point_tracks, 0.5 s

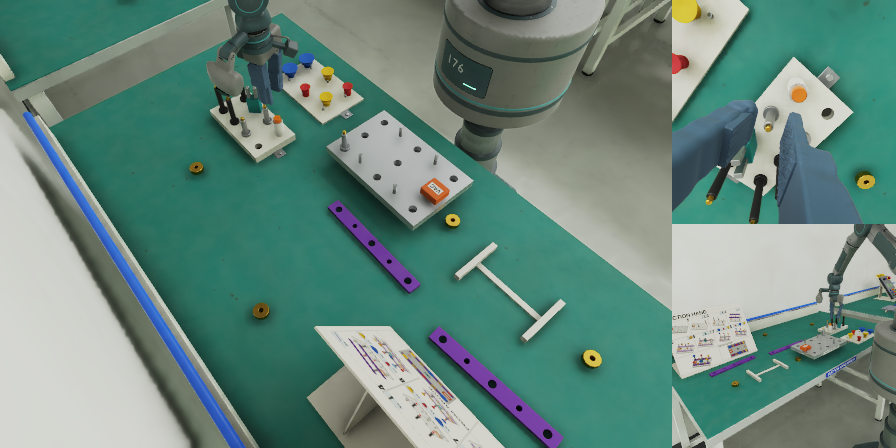R -153 -283 1042, 4 55 84, -45 76 -48, 25. Base. Camera 1652, -3 -54 -84
0: (256.5, 49.0, 0.942)
1: (271.2, 89.2, 1.052)
2: (260.7, 101.8, 1.031)
base: (0.000, 0.000, 0.000)

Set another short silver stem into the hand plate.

0: (247.8, 49.1, 0.957)
1: (263.4, 88.8, 1.068)
2: (251.8, 100.8, 1.048)
